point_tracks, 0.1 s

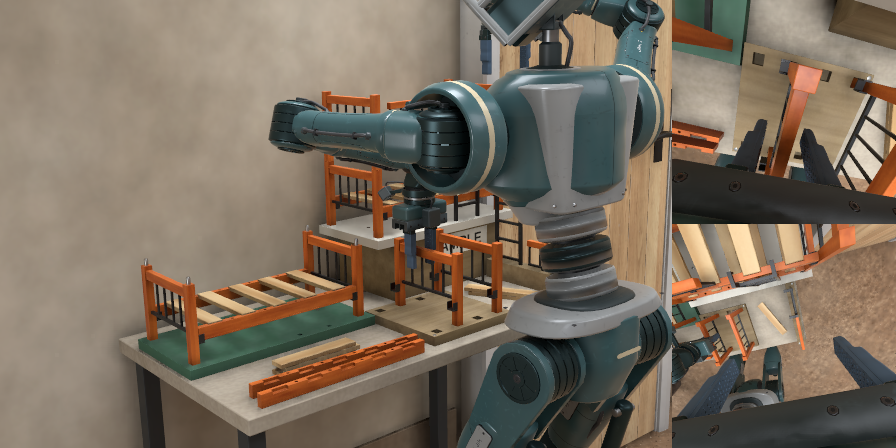R 375 -346 1945, 4 97 22, 80 -16 58, 110. L 174 74 1809, 4 97 23, 79 -17 59, 40. Base. Camera 1406, -4 -97 -23
0: (505.2, 10.5, 1.918)
1: (484.3, 68.2, 1.907)
2: (524.6, 64.6, 1.983)
10: (418.5, 201.9, 1.781)
11: (430.4, 256.2, 1.826)
12: (409.0, 262.0, 1.791)
base: (0.000, 0.000, 0.000)

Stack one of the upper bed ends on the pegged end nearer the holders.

0: (505.1, 10.5, 1.918)
1: (484.3, 68.2, 1.907)
2: (524.6, 64.6, 1.983)
10: (418.6, 201.8, 1.781)
11: (423.4, 258.1, 1.815)
12: (416.2, 260.0, 1.803)
